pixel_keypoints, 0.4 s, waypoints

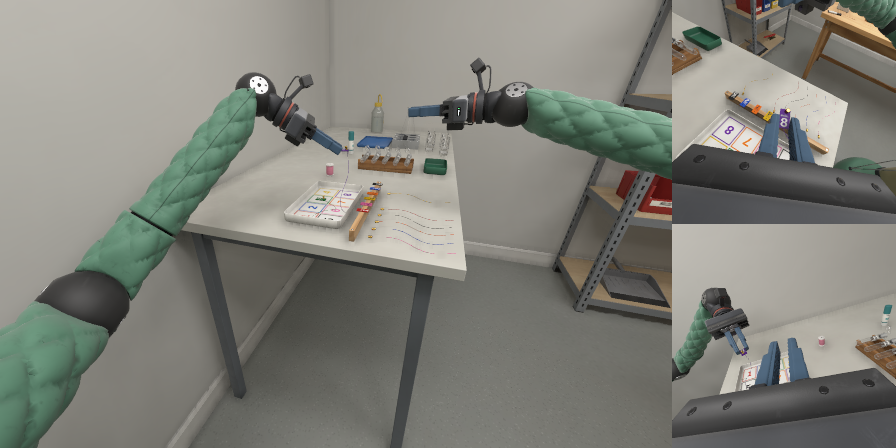R 191 -272 720, -89 -10 45, 45 -42 79, 13. L 0 -181 705, 83 47 30, 5 47 -88, 14. Camera 343, 0 -88 -47

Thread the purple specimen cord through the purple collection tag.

R630326500 L463356579502398583503394571
